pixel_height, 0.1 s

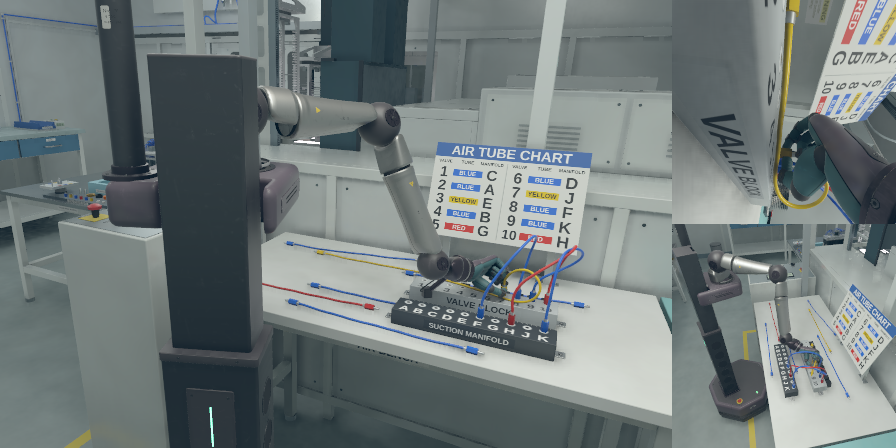R 448 504 1098, 82 51 -25, 40 -20 89, 0, tips 12 37 105, 19 57 108, 6 45 62, -10 43 56, -22 42 51. Base. Camera 554, 1 29 96, 100 -2 0

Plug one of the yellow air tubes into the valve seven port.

R506296039499500505500t509522485i506477483r500499499l500500500 B500500500
